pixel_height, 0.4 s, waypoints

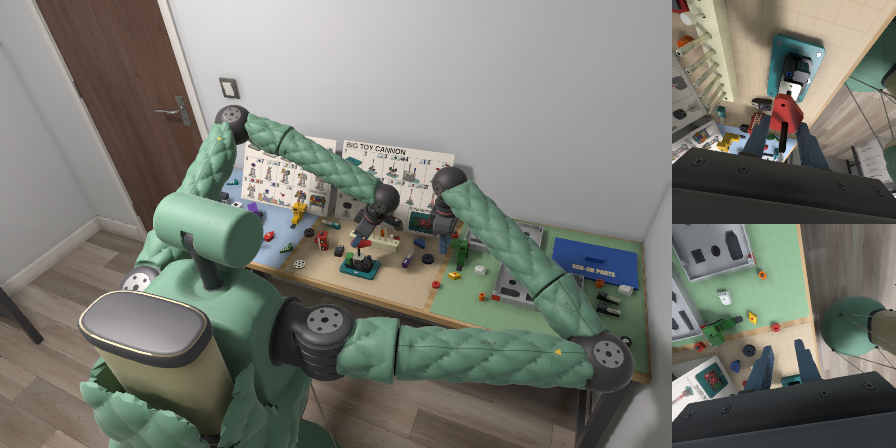R 224 847 931, 0 100 0, -44 0 -90, 30. L -24 929 1079, -43 88 21, -43 0 -90, 37. Camera 1058, -6 62 78, 99 10 0

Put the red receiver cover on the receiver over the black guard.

R444244211500500500500 L358249086500500500492
